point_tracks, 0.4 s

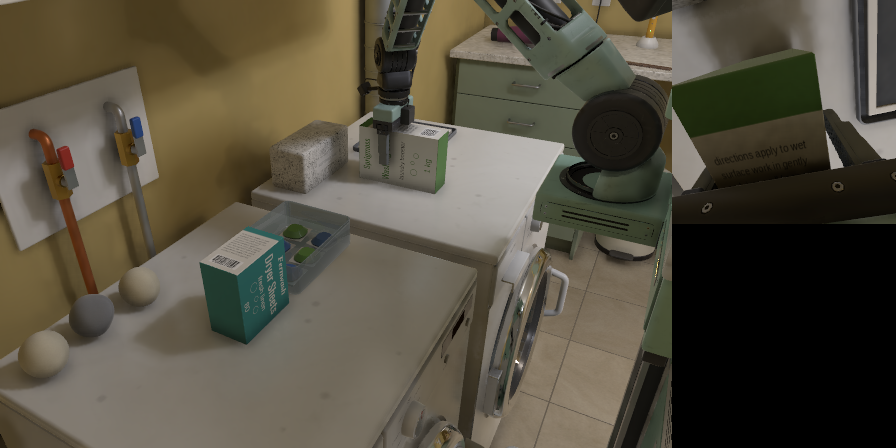R 129 -165 1298, 3 86 51, 50 -45 74, 78. Camera 591, -3 -86 -51
0: (392.6, 100.5, 1.237)
1: (381.9, 159.2, 1.262)
2: (400.2, 143.8, 1.334)

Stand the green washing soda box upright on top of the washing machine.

0: (392.4, 100.3, 1.237)
1: (384.2, 156.8, 1.272)
2: (397.7, 145.5, 1.325)
